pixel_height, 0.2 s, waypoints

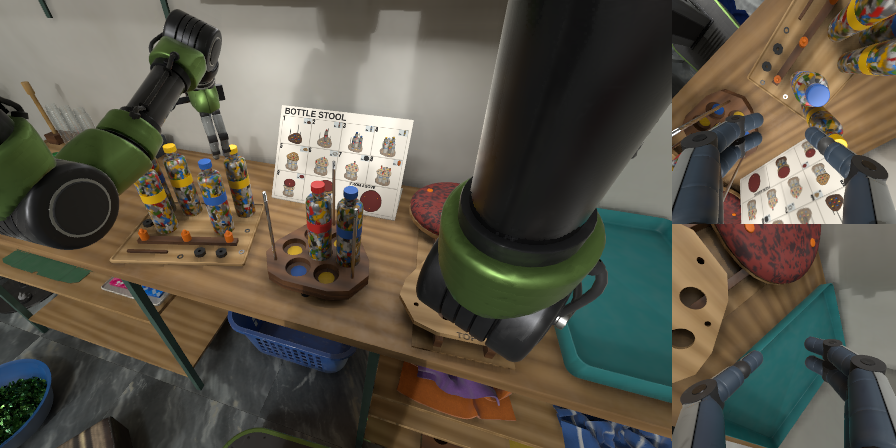R 430 387 475, 42 80 44, 55 -60 58, 45, tips 0 -32 146, 12 30 147, -12 30 147. L -277 322 667, 1 100 0, -49 1 87, 46, tips 0 32 145, 12 -31 146, -12 -31 146. Base. Camera 604, 0 64 77, 100 0 0

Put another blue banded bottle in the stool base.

R548220217500500500501t500500500i500500500m500500500 L201146274500488501501t500500500i500500500m500500500 B500500500
